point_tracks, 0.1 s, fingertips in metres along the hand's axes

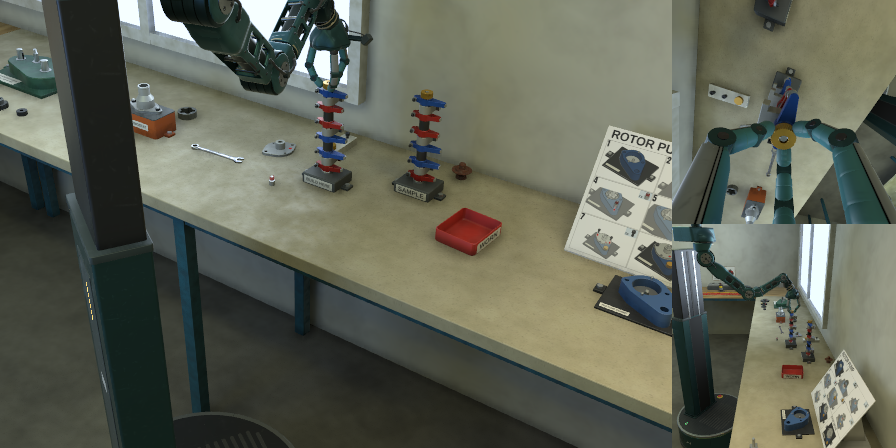R -17 -348 1978, -3 84 53, -70 36 -61, 25, tips 0 -21 152, 18 10 153, -18 10 153. Base. Camera 1037, 2 -85 -53
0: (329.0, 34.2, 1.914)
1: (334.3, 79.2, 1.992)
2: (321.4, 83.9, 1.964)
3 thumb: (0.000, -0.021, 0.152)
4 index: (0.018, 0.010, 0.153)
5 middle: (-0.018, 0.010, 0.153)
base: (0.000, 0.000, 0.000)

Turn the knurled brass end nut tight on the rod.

0: (328.7, 34.2, 1.914)
1: (333.6, 80.9, 1.982)
2: (321.9, 82.2, 1.974)
3 thumb: (0.000, -0.012, 0.148)
4 index: (0.006, 0.003, 0.147)
5 middle: (-0.006, 0.003, 0.147)
